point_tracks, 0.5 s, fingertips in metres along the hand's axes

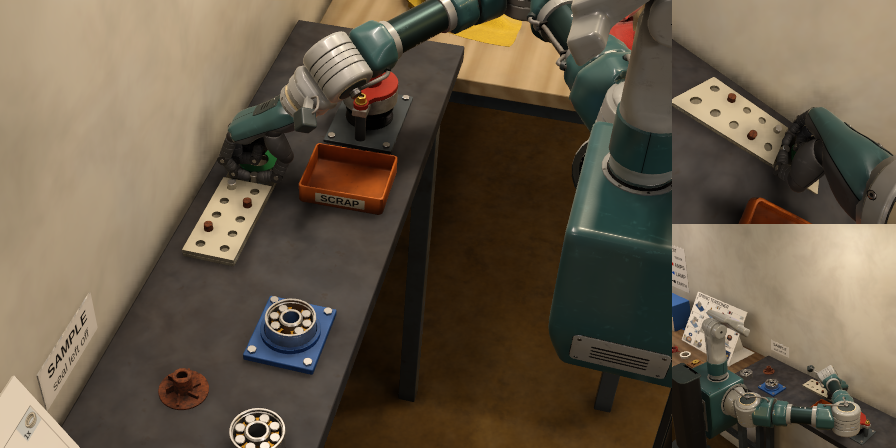R -117 -60 1582, -7 80 60, -98 -18 12, 1, tips 18 34 106, 19 57 108, 7 43 68, -10 40 61, -21 40 55. Camera 1025, 1 -74 -67
0: (254.7, 107.6, 1.510)
1: (259.2, 182.0, 1.581)
2: (244.7, 179.3, 1.583)
3 thumb: (0.018, 0.034, 0.106)
4 index: (0.019, 0.057, 0.108)
5 middle: (0.007, 0.043, 0.068)
6 ring: (-0.010, 0.040, 0.061)
7 little: (-0.021, 0.040, 0.055)

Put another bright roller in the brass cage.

0: (256.1, 95.3, 1.470)
1: (260.2, 172.2, 1.540)
2: (246.2, 169.6, 1.543)
3 thumb: (0.018, 0.037, 0.105)
4 index: (0.019, 0.054, 0.107)
6 ring: (-0.010, 0.041, 0.061)
7 little: (-0.021, 0.040, 0.054)
